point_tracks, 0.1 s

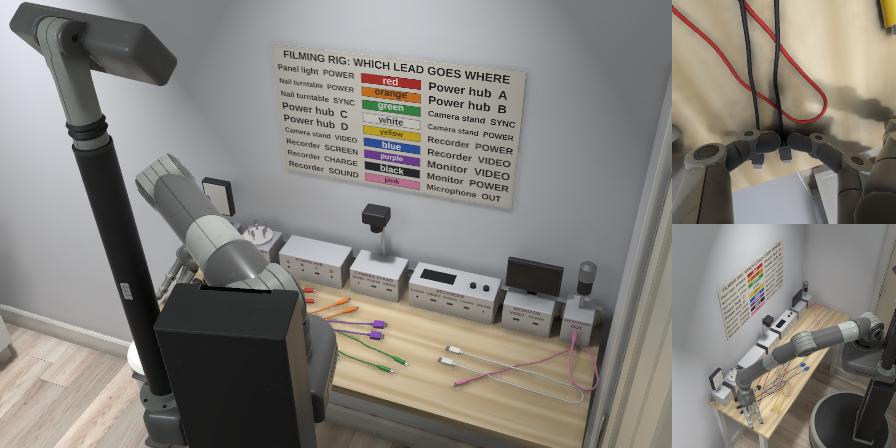R -380 174 2021, -2 78 62, -75 40 -53, 7, tips 0 -17 157, 30 125 157, 0 14 160, -30 124 158. Base. Camera 1312, -6 -81 -59
0: (197.5, 252.2, 1.946)
1: (205.6, 281.9, 2.028)
2: (197.5, 286.2, 2.014)
3: (0.000, -0.017, 0.157)
4: (0.030, 0.125, 0.157)
5: (0.000, 0.014, 0.160)
6: (-0.030, 0.124, 0.158)
base: (0.000, 0.000, 0.000)

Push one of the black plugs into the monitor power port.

0: (197.2, 252.5, 1.947)
1: (204.2, 282.9, 2.027)
2: (198.1, 286.0, 2.016)
3: (0.000, -0.014, 0.157)
4: (0.030, 0.125, 0.156)
5: (0.000, 0.009, 0.160)
6: (-0.030, 0.125, 0.157)
